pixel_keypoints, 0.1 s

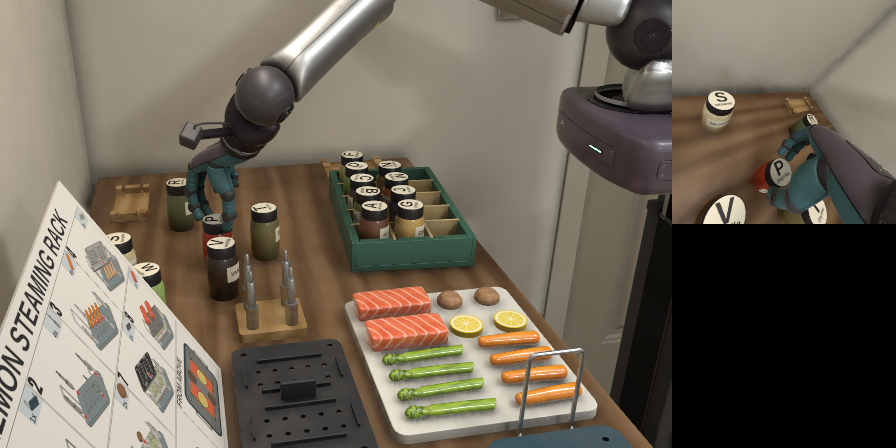R -184 -11 1101, -1 90 43, -70 -31 64, 45, tips 15 16 125, 24 76 125, 6 76 125, -10 40 66, -22 39 60. Base. Camera 1408, 1 -90 -43

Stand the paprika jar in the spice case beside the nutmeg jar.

R373383503390504505368486500t500503500i500495500m500495500r500500500l500500499
